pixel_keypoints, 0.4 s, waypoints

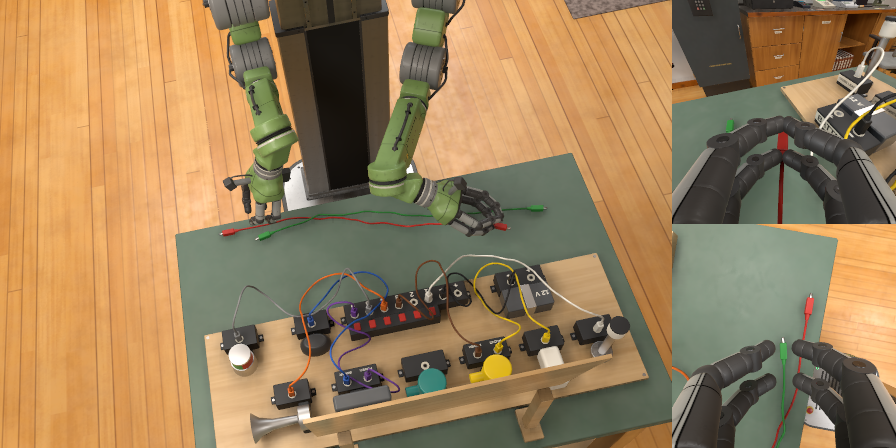R -171 -25 1627, -20 58 79, -38 -79 48, 15, tips 18 -15 147, 18 15 146, -18 16 147, -18 -16 147. L 338 -8 1587, 92 35 19, -23 86 -46, 0, tips 18 4 145, 18 -5 146, -18 -9 147, -18 6 146. Base. Camera 1496, -8 -49 -87

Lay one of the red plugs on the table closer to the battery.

R429431500426493499420471501t500500499i500500500m500499500r500500500 L610472536657501538657489538t500469477i500544462m500547461r500455462 B500500500
